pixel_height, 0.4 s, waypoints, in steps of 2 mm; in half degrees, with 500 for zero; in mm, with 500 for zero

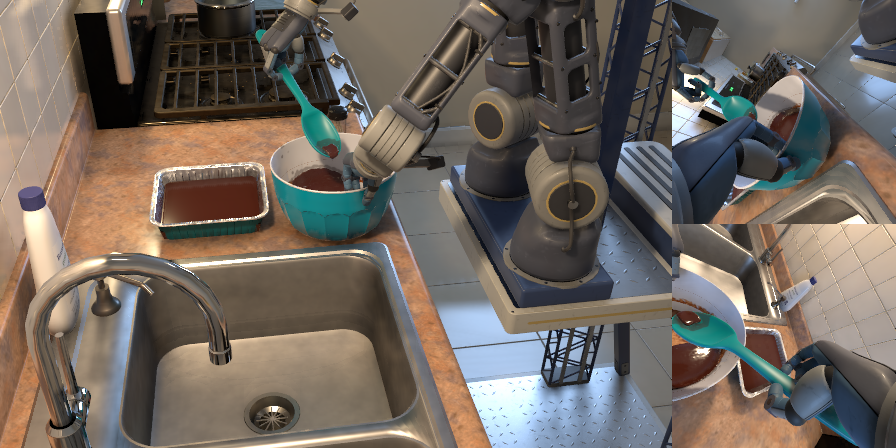R -97 503 1248, -1 100 9, -76 5 -65, 8, tips 15 24 91, 15 51 92, 5 38 53, -9 36 46. L 45 632 1043, -5 99 13, 32 14 -94, 0, tips 13 -33 104, 18 -43 106, 4 -41 105, -10 -42 102. Camera 1654, 0 55 84, 100 0 0

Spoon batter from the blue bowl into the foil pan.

R287078574499500499492t501511495i503486491m500500500r500499500 L365198509502500500500t501467481i497525485m500506497r501503498
